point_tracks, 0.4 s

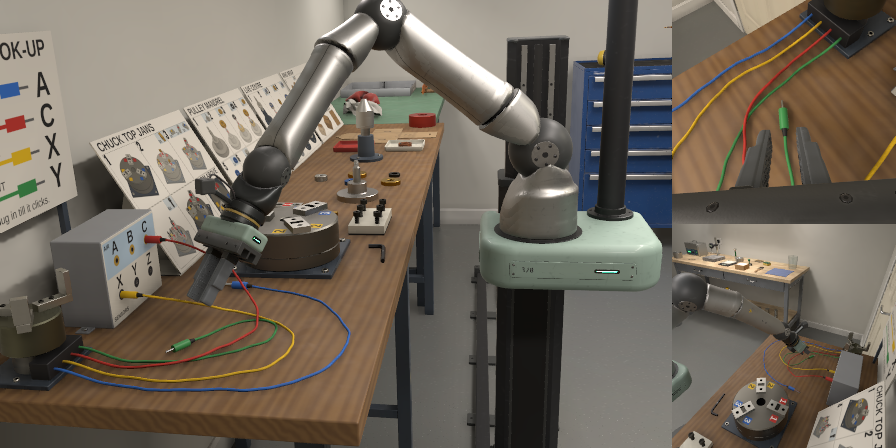R -206 108 1090, -42 87 -24, -72 -16 67, 22. Camera 484, -5 -95 -29
0: (236.6, 225.3, 1.119)
1: (209.2, 296.8, 1.076)
2: (192.9, 290.5, 1.104)

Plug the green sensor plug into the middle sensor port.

0: (224.0, 252.3, 1.109)
1: (196.0, 325.7, 1.065)
2: (179.6, 318.5, 1.094)
